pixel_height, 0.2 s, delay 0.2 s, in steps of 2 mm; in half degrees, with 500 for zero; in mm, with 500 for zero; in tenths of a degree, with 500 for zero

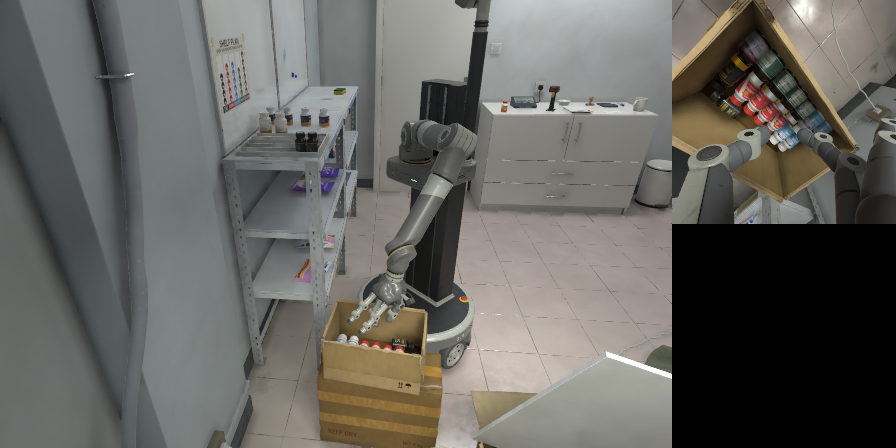R 143 959 1128, -18 98 -4, -82 -17 -55, 35, tips 0 -30 176, 30 122 159, 0 28 178, -30 124 157. Base. Camera 1577, -1 46 89, 100 3 0

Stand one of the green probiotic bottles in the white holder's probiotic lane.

R384320308484552491501t500500500i500503497m500500500r500500500 B500500500
